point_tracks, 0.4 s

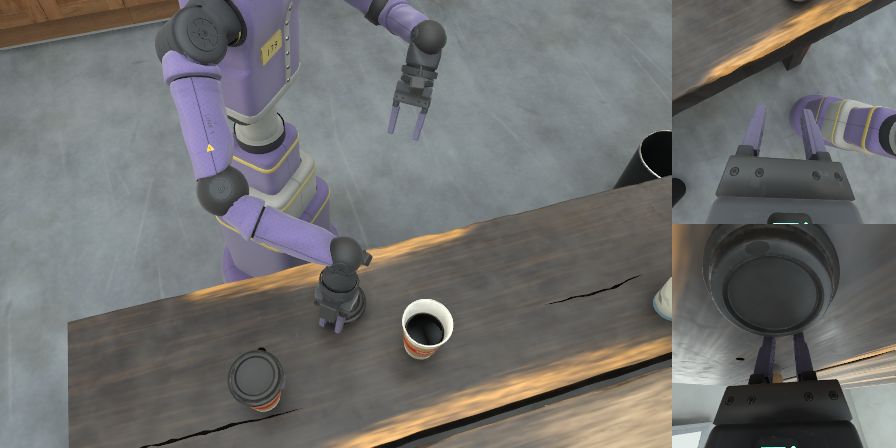R -8 184 992, -12 74 66, 91 35 -23, 21. L 135 -185 1054, -21 92 33, -94 -28 18, 40. Camera 1746, -1 -53 -85
0: (338.4, 278.5, 0.913)
1: (320.7, 317.5, 0.997)
2: (340.5, 326.0, 0.988)
10: (419.2, 68.3, 1.014)
11: (388.7, 125.9, 1.059)
12: (417.8, 133.5, 1.049)

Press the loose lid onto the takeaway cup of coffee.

0: (342.9, 272.3, 0.920)
1: (326.0, 309.5, 1.006)
2: (333.9, 316.0, 0.999)
10: (419.1, 68.3, 1.014)
11: (388.6, 125.9, 1.059)
12: (417.8, 133.6, 1.049)
